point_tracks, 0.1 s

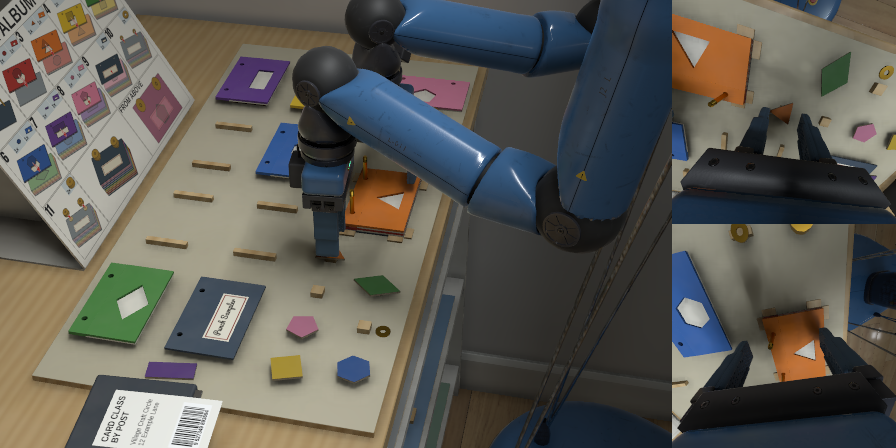R 52 -78 1522, 2 79 61, 97 13 -20, 94. L -7 13 1406, 2 79 61, -16 61 -78, 41. Base. Camera 918, -2 -79 -61
0: (373.9, 89.4, 1.449)
1: (332.9, 160.5, 1.534)
2: (414.9, 170.8, 1.511)
10: (326.9, 154.0, 1.333)
11: (325.8, 248.3, 1.383)
12: (333.5, 218.5, 1.430)
base: (0.000, 0.000, 0.000)

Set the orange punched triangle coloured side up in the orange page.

0: (361.3, 66.0, 1.498)
1: (322.4, 136.0, 1.583)
2: (401.6, 145.6, 1.560)
10: (327.7, 152.7, 1.338)
11: (326.7, 246.7, 1.387)
12: (334.3, 216.9, 1.435)
